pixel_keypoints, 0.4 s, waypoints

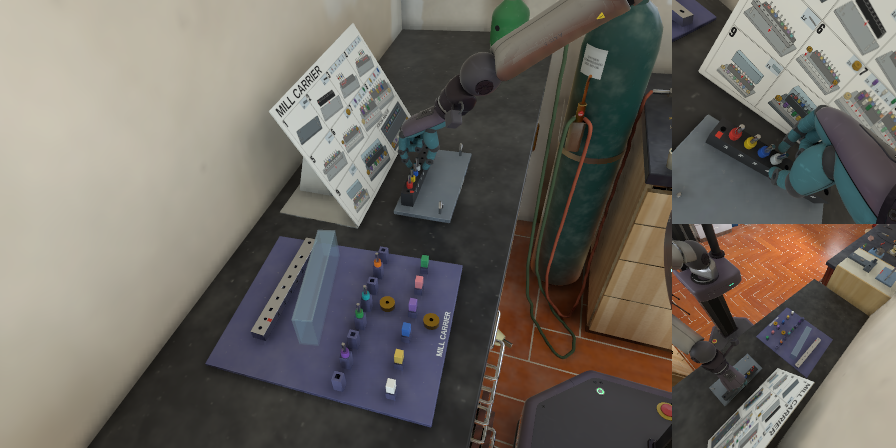R 179 -134 1012, 11 73 68, -92 -18 34, 11, tips 15 28 125, 15 65 126, 7 43 68, -10 41 61, -22 41 55. Base. Camera 673, -13 -72 -68

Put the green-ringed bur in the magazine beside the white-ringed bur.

R580329492588403491571401494t500500500i500501500m499500504r500500503l500500503 B499500500
